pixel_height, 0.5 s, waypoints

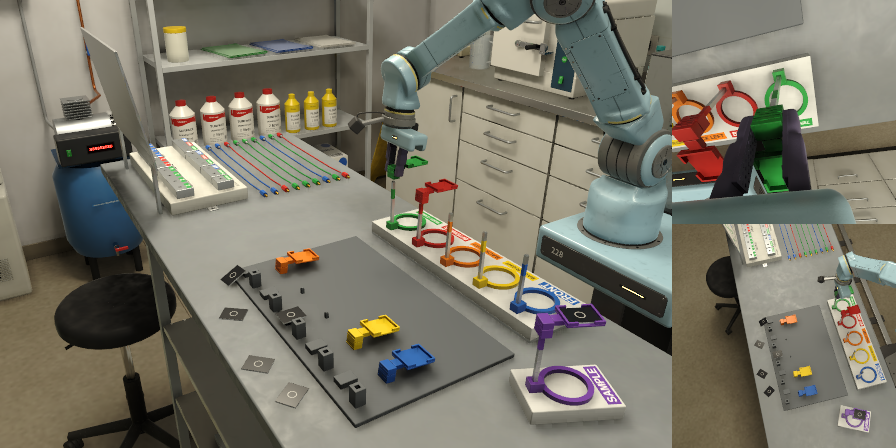R 112 440 1172, -12 99 -7, -50 0 86, 23. Base. Camera 612, 0 44 90, 100 1 0

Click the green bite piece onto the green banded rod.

R390171159500500500477 B500499500
